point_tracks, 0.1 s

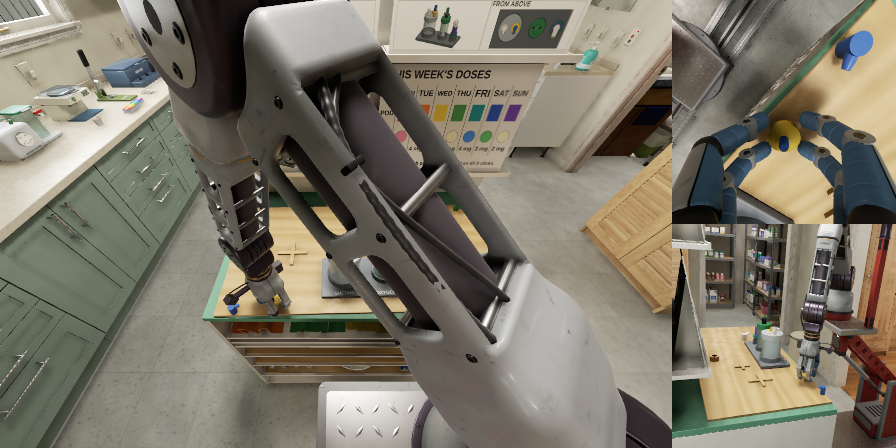R -169 206 656, 1 68 73, -71 -51 48, 31, tips 19 -23 146, 18 24 146, -18 23 147, -18 -23 146. Base. Head 0 47. Camera 657, 0 -68 -73
0: (261.3, 277.0, 0.568)
1: (277.2, 307.0, 0.644)
2: (266.1, 294.3, 0.669)
3: (0.019, -0.023, 0.146)
4: (0.018, 0.024, 0.146)
5: (-0.018, 0.023, 0.147)
6: (-0.018, -0.023, 0.146)
base: (0.000, 0.000, 0.000)
head: (0.002, 0.822)

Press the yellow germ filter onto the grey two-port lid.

0: (261.3, 277.0, 0.568)
1: (276.4, 306.1, 0.645)
2: (266.8, 295.0, 0.667)
3: (0.019, -0.022, 0.146)
4: (0.018, 0.023, 0.146)
5: (-0.018, 0.021, 0.147)
6: (-0.018, -0.021, 0.147)
